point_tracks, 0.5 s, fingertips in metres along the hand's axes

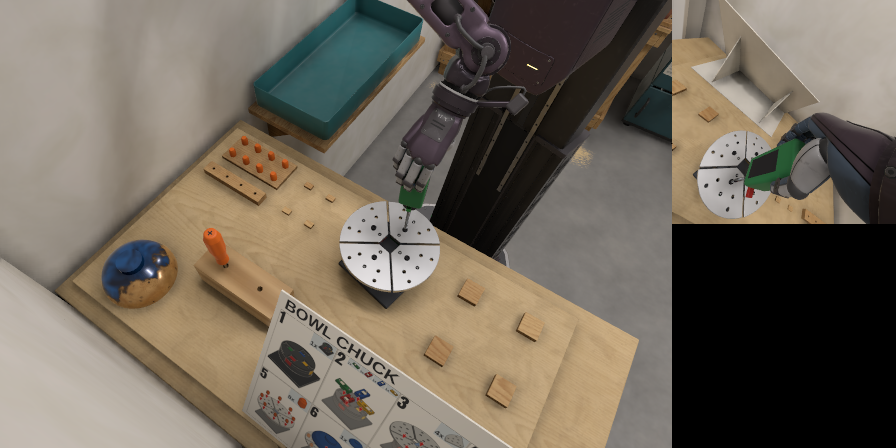R 141 -76 695, -4 47 88, -60 70 -40, 36, tips 4 13 104, 18 60 105, 4 64 105, -9 68 101, -23 59 92. Base. Camera 854, 2 -51 -86
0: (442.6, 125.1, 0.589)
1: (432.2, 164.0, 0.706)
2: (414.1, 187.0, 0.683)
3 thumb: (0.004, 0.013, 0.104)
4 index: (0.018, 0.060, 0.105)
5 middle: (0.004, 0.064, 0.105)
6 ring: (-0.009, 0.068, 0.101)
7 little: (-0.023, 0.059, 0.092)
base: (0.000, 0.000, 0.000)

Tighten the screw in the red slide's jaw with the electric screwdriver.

0: (443.8, 124.7, 0.590)
1: (428.2, 165.6, 0.704)
2: (419.1, 184.6, 0.686)
3 thumb: (0.027, 0.050, 0.091)
4 index: (0.017, 0.050, 0.103)
5 middle: (0.003, 0.052, 0.102)
6 ring: (-0.010, 0.059, 0.100)
